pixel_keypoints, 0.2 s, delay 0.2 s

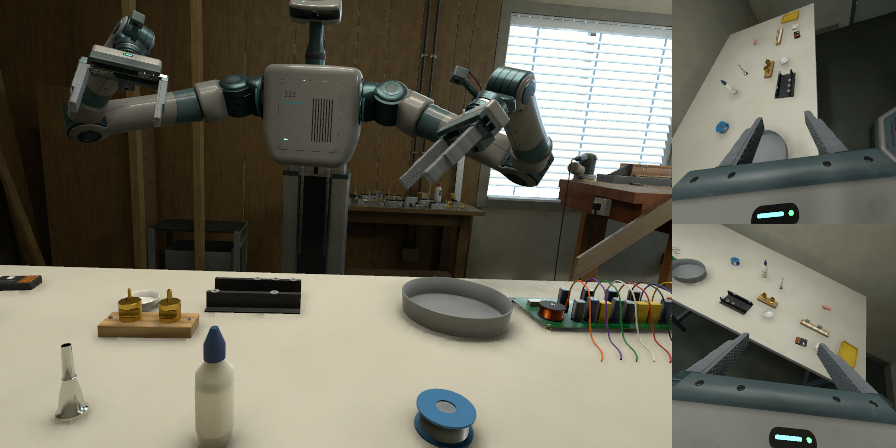R -420 -217 756, 16 81 -56, -91 -9 -40, 128. L 144 -80 679, -71 67 -23, -29 1 96, 76. Camera 248, 6 -98 -21

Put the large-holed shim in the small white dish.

R290275499 L578364430531447420538446492
